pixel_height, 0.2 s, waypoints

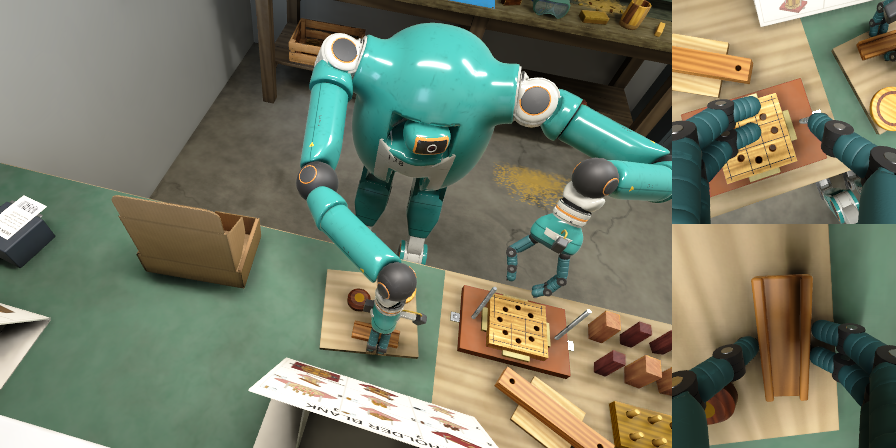R 161 933 397, -1 100 0, -20 0 -98, 40, tips 0 -29 146, 12 29 147, -12 28 147. L 433 739 431, -28 86 -42, -83 0 56, 36, tips 0 27 145, 12 -26 146, -12 -26 146. Base. Camera 962, 6 80 60, 100 -7 0

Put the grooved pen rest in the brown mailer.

R376332028500501500482t500507498i500495499m500494499 L525281224500500500499t500500500i500501500m500501500 B500500500
